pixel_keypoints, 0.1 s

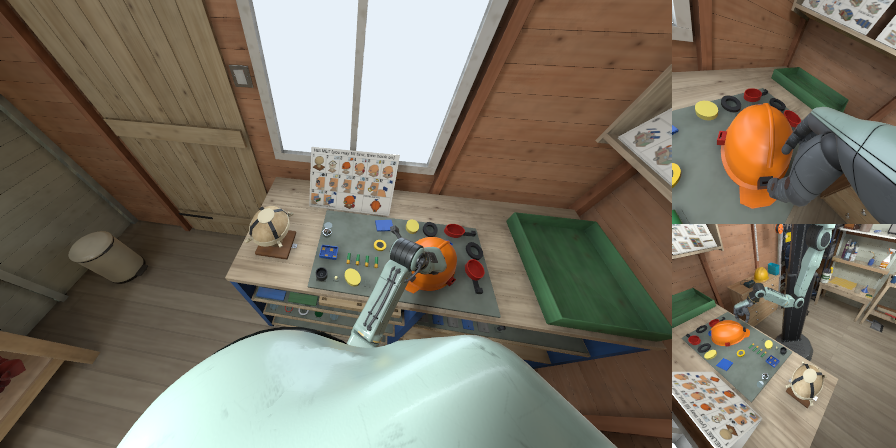R 296 147 803, -2 45 89, 98 -14 10, 28, tips 20 24 148, 20 89 150, 8 53 90, -14 48 80. Base. Head -36 52. Camera 880, 0 -62 -78

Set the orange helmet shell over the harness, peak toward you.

R592548504574560512587561503t500500500i500500500m500500500r500500500 E501500
